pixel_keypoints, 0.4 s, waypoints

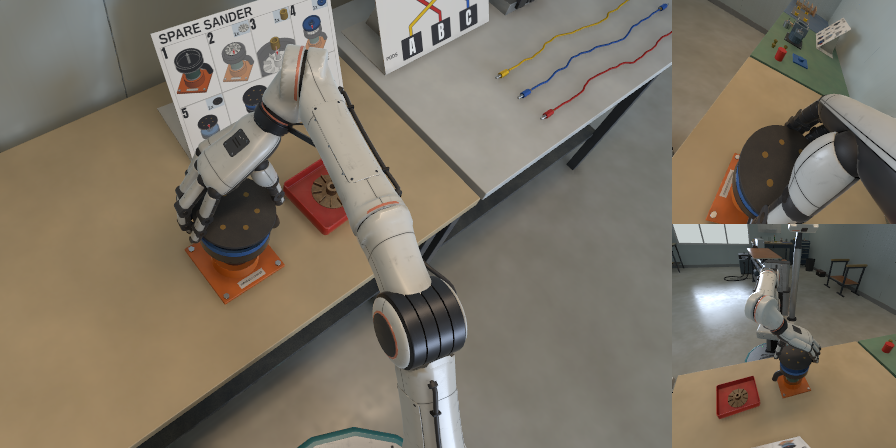R -179 -17 1025, -10 57 81, -85 37 -37, 136, tips 21 -17 175, 30 150 176, 6 148 178, -18 144 173, -40 144 148. Camera 1093, 15 -49 -86

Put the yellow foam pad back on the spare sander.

R398421500439469495359501506t501513503i499492503m500498500r500499500l500500500
